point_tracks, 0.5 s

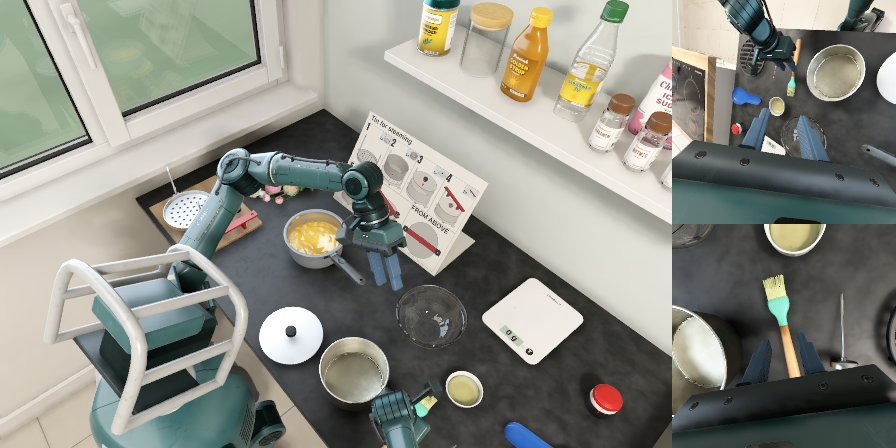R 148 418 1011, 23 44 87, 72 53 -46, 36. L 104 112 940, 26 92 28, -55 -10 83, 39. Base. Camera 1091, 1 -67 -75
0: (398.3, 414.4, 0.907)
1: (394.2, 410.3, 1.024)
2: (415.0, 429.3, 0.998)
10: (373.0, 223.6, 0.906)
11: (378.1, 276.8, 0.964)
12: (397.2, 282.7, 0.915)
base: (0.000, 0.000, 0.000)

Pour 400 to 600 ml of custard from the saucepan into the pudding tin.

0: (399.7, 409.9, 0.894)
1: (395.3, 406.4, 1.011)
2: (416.3, 425.6, 0.985)
10: (373.1, 223.6, 0.906)
11: (378.2, 276.8, 0.964)
12: (397.3, 282.7, 0.915)
